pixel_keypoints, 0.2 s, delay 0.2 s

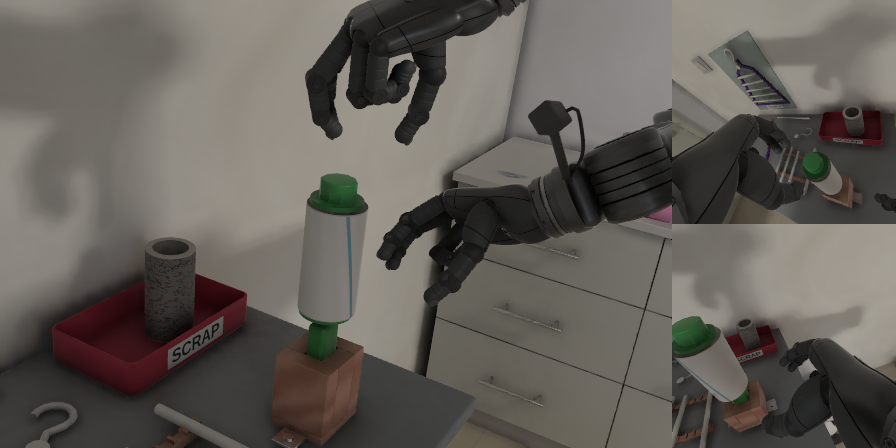R 77 47 773, -70 72 -1, -41 -39 82, 69, tips 15 4 125, 24 88 125, 6 89 126, -10 40 66, -22 39 59. L 28 -83 648, -21 85 48, 97 11 21, 47, tips 17 -16 125, 24 -78 126, 6 -78 125, -10 -40 63, -22 -40 56. Base. Camera 1188, 10 -92 -38

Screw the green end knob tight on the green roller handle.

R660442500600603497554541502t500499500i500500500m500500500r500500499l500500500 L626135423610356451526328444t499501500i500500500m500500500r500500503l500500503 B500500500
